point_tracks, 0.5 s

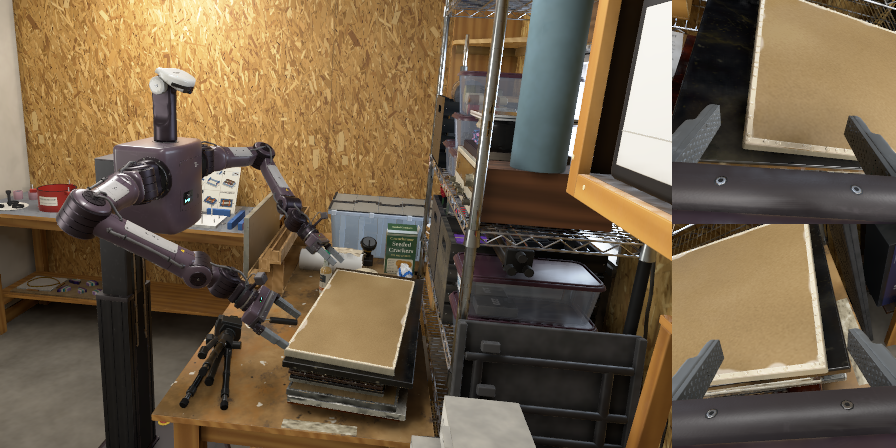R -120 270 1391, 79 59 16, -19 48 -85, 110. L 2 130 1917, 71 68 -17, -24 1 -97, 110. Base. Camera 861, 6 -96 -27
0: (250.9, 300.8, 1.372)
1: (295.1, 311.7, 1.447)
2: (281.7, 344.4, 1.336)
10: (311.9, 236.5, 1.938)
11: (331.2, 260.9, 1.854)
12: (339.9, 258.2, 1.981)
base: (0.000, 0.000, 0.000)

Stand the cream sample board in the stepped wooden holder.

0: (270.1, 311.2, 1.383)
1: (312.8, 321.5, 1.458)
2: (301.4, 354.5, 1.347)
10: (323.1, 246.4, 1.920)
11: (343.2, 271.4, 1.837)
12: (351.2, 268.0, 1.963)
